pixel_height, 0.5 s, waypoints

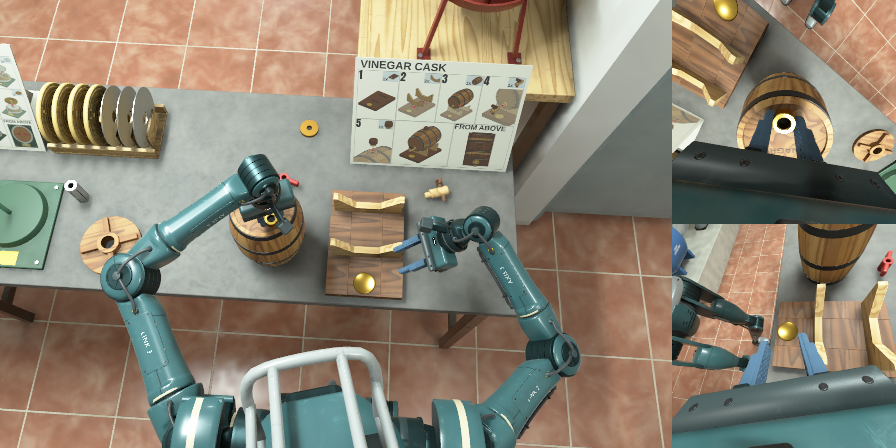R 148 1210 375, -70 71 -14, -20 0 98, 40. L -141 1140 447, 0 100 -1, -95 0 -32, 29. Base. Camera 1377, 0 93 36, 100 0 0

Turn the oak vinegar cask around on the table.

R402259168500500500500 L264218239500543500472 B500500500
